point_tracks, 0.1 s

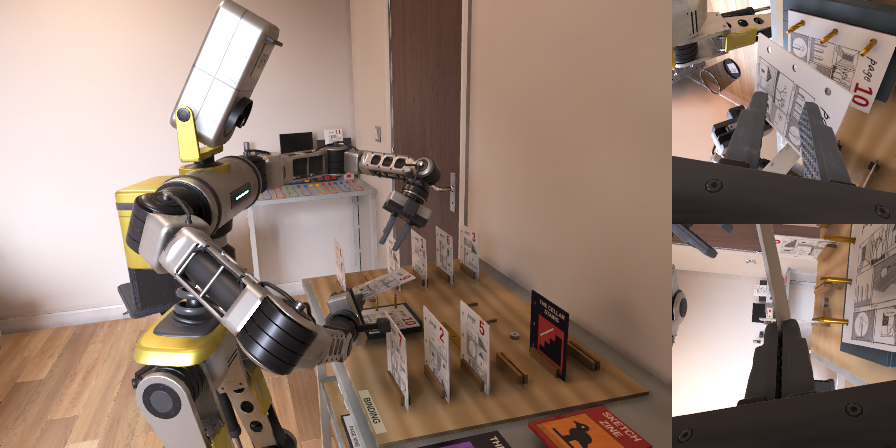R 52 174 1118, 27 -24 93, 36 92 14, 1. L 135 48 1230, -46 88 -14, 88 48 8, 26. Base. Camera 604, -5 -96 -27
0: (344.5, 322.2, 1.007)
1: (356.4, 295.2, 1.117)
2: (359.6, 303.6, 1.120)
10: (410.1, 200.4, 1.247)
11: (396.8, 246.3, 1.232)
12: (381.0, 237.7, 1.229)
base: (0.000, 0.000, 0.000)

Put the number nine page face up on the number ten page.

0: (346.9, 320.3, 1.012)
1: (358.3, 296.7, 1.124)
2: (360.1, 305.0, 1.127)
10: (405.8, 203.6, 1.247)
11: (394.8, 250.5, 1.242)
12: (378.5, 243.1, 1.239)
